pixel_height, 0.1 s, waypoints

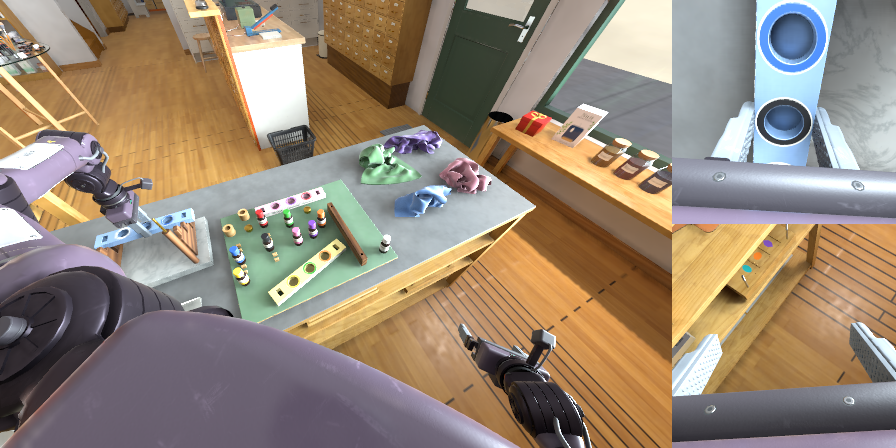R 370 599 106, 27 77 59, 91 0 -41, 110. L -599 568 424, 0 100 0, 43 0 -91, 46. Base. Camera 654, 0 79 61, 100 0 0

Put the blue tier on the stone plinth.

R488340056 L147228078500501500490 B500500500
